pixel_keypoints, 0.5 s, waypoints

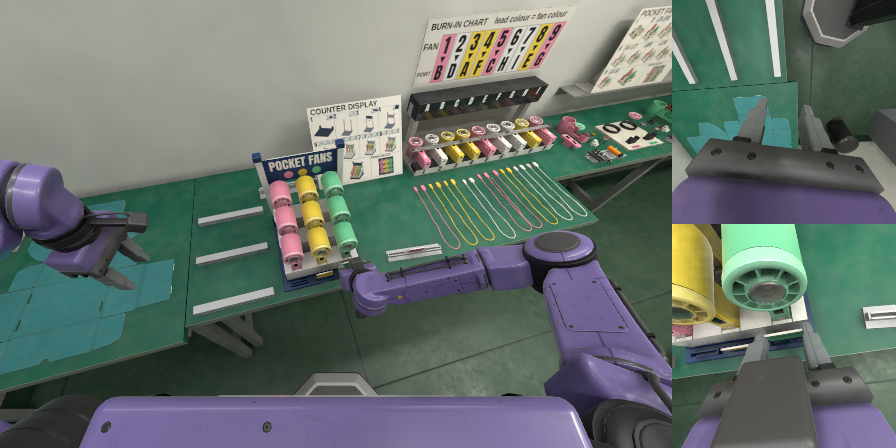R 42 123 768, -18 -14 97, 97 -21 15, 49. L -380 86 476, 0 58 81, 0 81 -58, 46. Base. Head 0 54. Camera 761, 0 -58 -81

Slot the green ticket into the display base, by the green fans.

R524584511504566511522559509 L245515502289593502305544502 B500500500
